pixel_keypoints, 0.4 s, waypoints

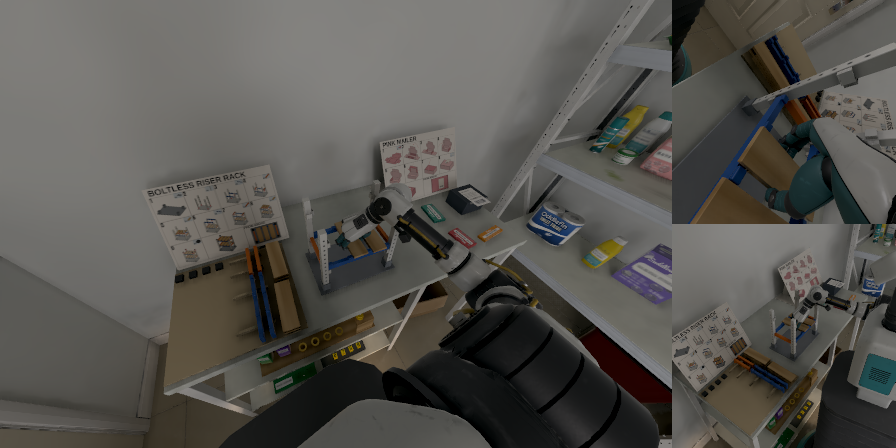R 56 59 741, -6 41 91, -92 34 -21, 45, tips 15 17 124, 23 77 125, 6 76 125, -10 43 56, -22 42 50. Base. Camera 712, 0 -70 -71

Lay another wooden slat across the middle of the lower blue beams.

R521504504523522501509530506t501520496i499489498m500490497r500500500l500500500 B500500500
